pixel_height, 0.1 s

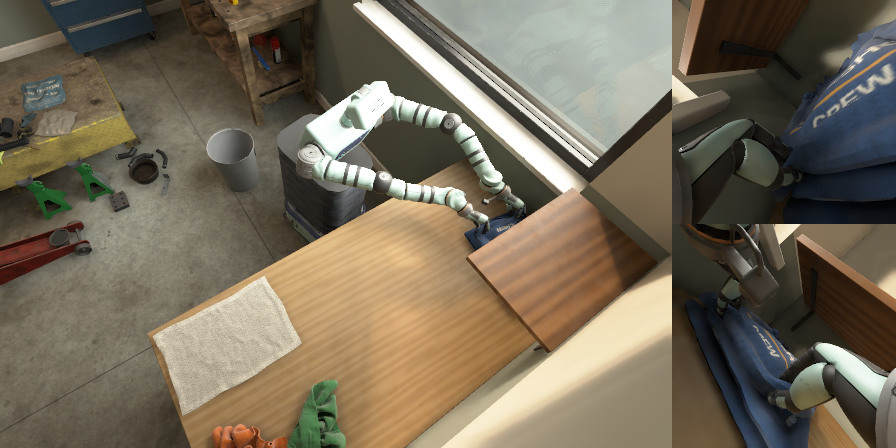R 644 1292 692, 41 86 -29, 71 -50 -50, 4, tips 12 28 105, 14 44 106, 3 44 107. L 803 1293 759, 41 87 -29, -71 50 49, 4, tips 14 -25 106, 22 -41 105, 5 -43 107. Base. Camera 1342, 2 88 48, 100 -3 0

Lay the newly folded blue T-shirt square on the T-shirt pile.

R482228053500500500496t503521493i502487495m501491495 L516215052500500500496t501478493i494512494m499510495 B500500500
